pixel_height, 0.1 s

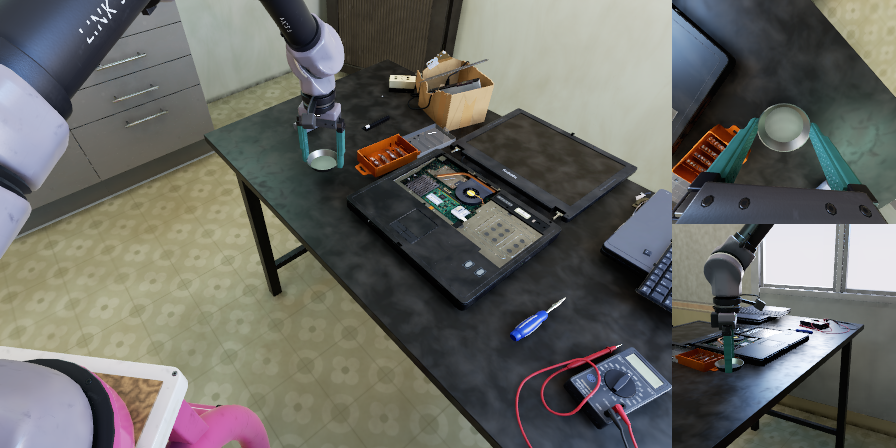R -49 567 724, 0 100 0, -95 0 30, 72. Camera 618, -3 74 68, 100 3 0

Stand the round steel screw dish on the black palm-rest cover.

R331153079500500500490
